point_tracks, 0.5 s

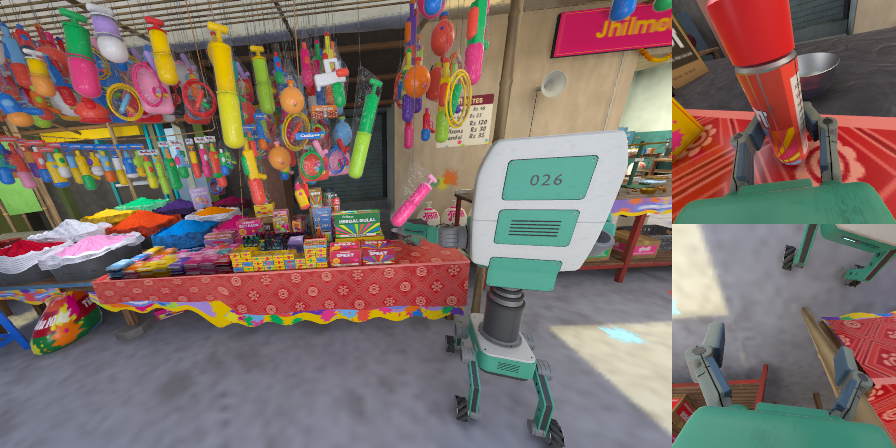R 1175 240 1405, 8 95 31, -94 -3 33, 116. L 592 114 2013, -28 -10 96, 95 -16 26, 39. Base. Camera 829, -8 -95 -31
0: (525.7, 243.6, 1.369)
1: (535.7, 262.1, 1.383)
2: (509.3, 260.3, 1.428)
10: (408.8, 237.9, 1.899)
11: (403.7, 235.1, 2.021)
12: (398.0, 236.3, 2.006)
base: (0.000, 0.000, 0.000)

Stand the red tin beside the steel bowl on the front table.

0: (525.7, 243.6, 1.369)
1: (535.7, 262.1, 1.383)
2: (509.3, 260.4, 1.428)
10: (408.8, 238.4, 1.900)
11: (405.7, 235.2, 2.028)
12: (396.0, 237.2, 2.002)
